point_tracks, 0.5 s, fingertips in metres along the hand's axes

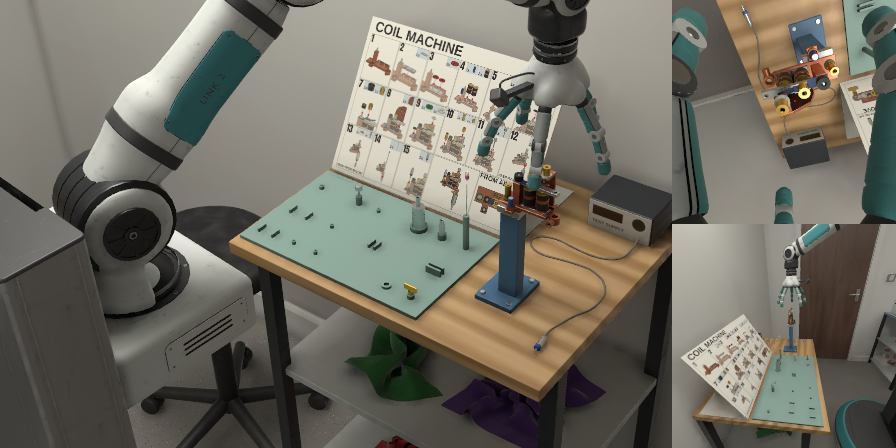R 305 -112 1581, 5 80 60, 34 -58 74, 158, tips 0 -90 147, 86 -28 146, 52 72 147, -52 72 147, -85 -28 147. Base. Camera 1162, -6 -80 -59
0: (552.1, 72.5, 1.509)
1: (533.7, 179.5, 1.515)
2: (558.0, 114.6, 1.647)
3 thumb: (0.000, -0.090, 0.147)
4 index: (0.086, -0.028, 0.146)
5 middle: (0.052, 0.072, 0.147)
6 ring: (-0.052, 0.072, 0.147)
7 little: (-0.085, -0.028, 0.147)
base: (0.000, 0.000, 0.000)

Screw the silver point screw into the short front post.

0: (528.4, 62.9, 1.534)
1: (515.8, 165.1, 1.545)
2: (530.9, 107.9, 1.667)
3 thumb: (0.000, -0.075, 0.147)
4 index: (0.073, -0.024, 0.147)
5 middle: (0.045, 0.063, 0.147)
6 ring: (-0.045, 0.062, 0.147)
7 little: (-0.074, -0.024, 0.147)
